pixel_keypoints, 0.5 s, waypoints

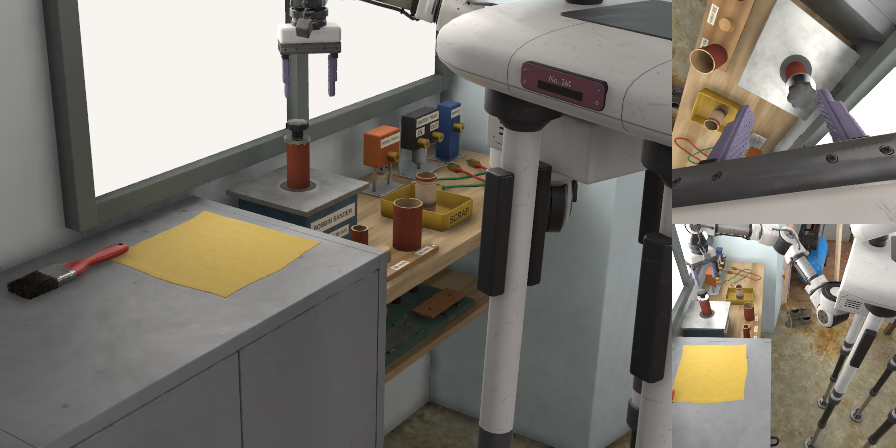R -49 -249 1951, 0 93 38, -99 5 -13, 70. Base. Camera 815, 0 -93 -37

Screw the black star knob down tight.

R507188472532286473483288473 B500500500
